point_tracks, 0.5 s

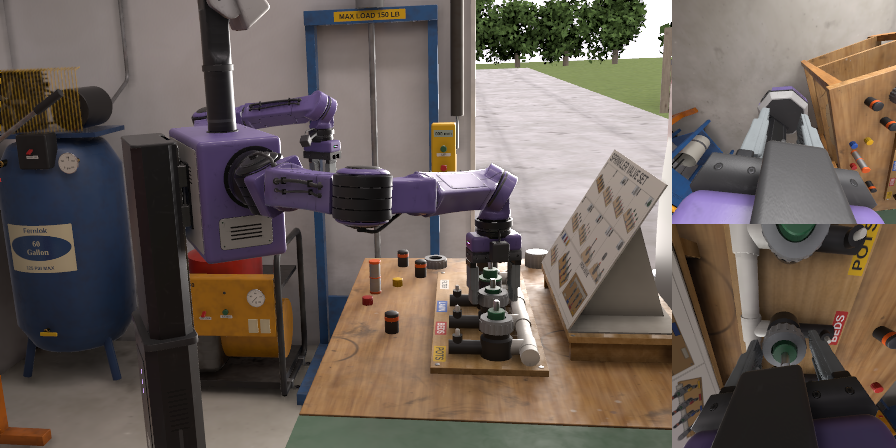R 303 137 1434, 4 97 23, -99 6 -9, 67. L -35 -108 2043, 4 97 23, 79 12 -61, 41. Base. Camera 553, -4 -97 -23
0: (492.6, 233.7, 1.406)
1: (514.1, 292.4, 1.438)
2: (469.9, 295.6, 1.430)
10: (320.6, 140.0, 2.015)
11: (331.1, 184.5, 2.024)
12: (313.8, 182.6, 2.061)
base: (0.000, 0.000, 0.000)

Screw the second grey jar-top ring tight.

0: (492.6, 233.3, 1.406)
1: (506.9, 288.5, 1.459)
2: (476.8, 298.9, 1.408)
10: (320.6, 140.0, 2.015)
11: (331.1, 184.5, 2.024)
12: (313.8, 182.7, 2.062)
